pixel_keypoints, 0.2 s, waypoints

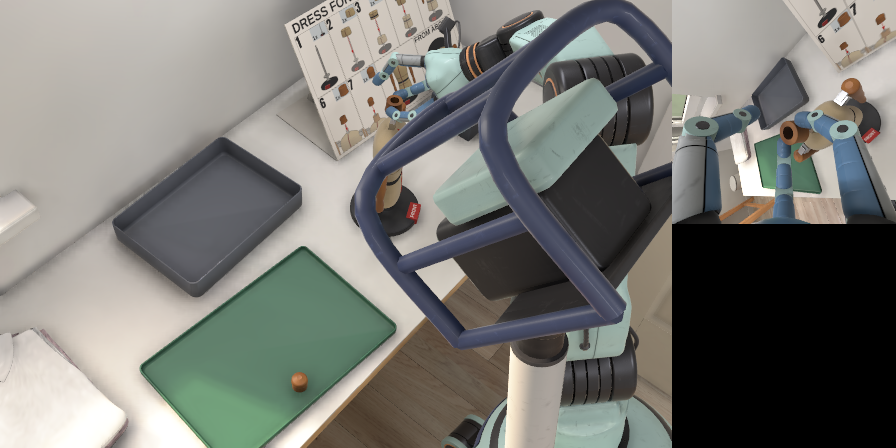R 97 -214 1345, -75 23 62, 58 66 47, 41, tips 0 -39 146, 19 11 147, -20 12 148. Base. Camera 1218, 1 -62 -78

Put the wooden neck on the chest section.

R614286513547306514562335509t500499501i492499497m509499497 B500501500
